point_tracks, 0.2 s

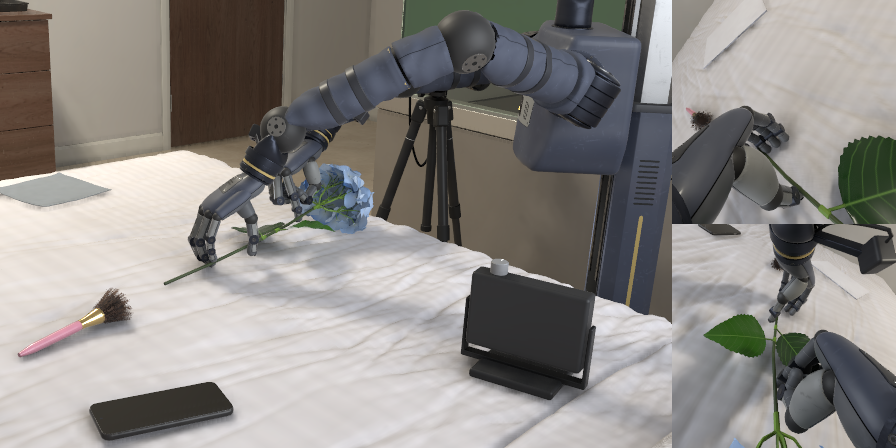R -68 -16 1639, 6 100 7, -76 9 -64, 0, tips 21 44 80, 17 47 124, 6 43 74, -10 40 66, -23 39 60. L -177 45 1513, 5 94 34, 95 -15 28, 57, tips 12 -8 124, 21 -80 125, 4 -80 125, -12 -78 122, -28 -78 109. Camera 547, 5 -95 -31
0: (292.2, 146.0, 1.631)
1: (301.0, 213.5, 1.646)
2: (292.1, 214.5, 1.633)
3: (0.021, 0.044, 0.080)
4: (0.017, 0.047, 0.124)
5: (0.006, 0.043, 0.074)
6: (-0.010, 0.040, 0.066)
7: (-0.023, 0.039, 0.060)
10: (219.5, 180.6, 1.472)
11: (249.3, 247.0, 1.523)
12: (202.9, 254.7, 1.502)
13: (0.012, -0.008, 0.124)
14: (0.021, -0.080, 0.125)
15: (0.004, -0.080, 0.125)
16: (-0.012, -0.078, 0.122)
17: (-0.028, -0.078, 0.109)

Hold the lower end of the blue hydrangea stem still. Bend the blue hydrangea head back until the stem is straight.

0: (293.3, 146.9, 1.631)
1: (302.2, 214.4, 1.645)
2: (293.2, 215.4, 1.632)
3: (0.022, 0.044, 0.080)
4: (0.017, 0.048, 0.124)
5: (0.006, 0.044, 0.074)
7: (-0.022, 0.039, 0.059)
10: (219.9, 181.3, 1.473)
11: (244.7, 248.8, 1.521)
12: (207.3, 254.6, 1.504)
13: (0.015, -0.013, 0.124)
16: (-0.012, -0.075, 0.122)
17: (-0.027, -0.078, 0.109)
